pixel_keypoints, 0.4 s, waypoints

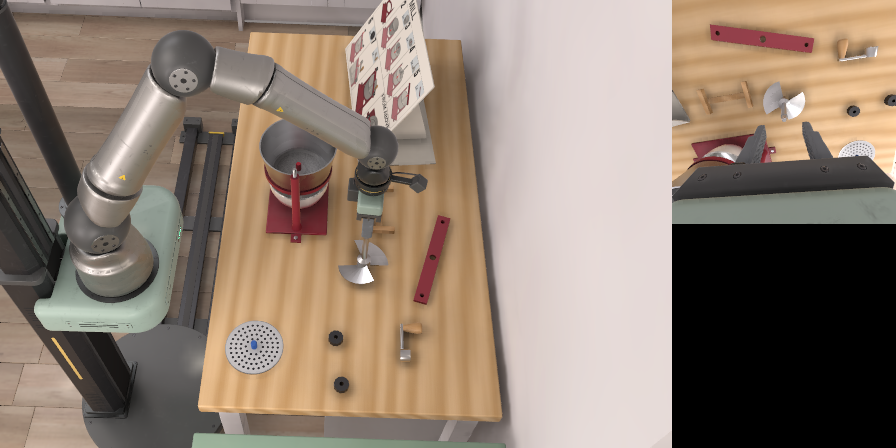R 65 -8 1435, -3 57 82, -11 82 -57, 51. Base. Camera 1350, 3 -57 -82

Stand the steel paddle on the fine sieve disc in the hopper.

R535444506532477506530519506 B500500500
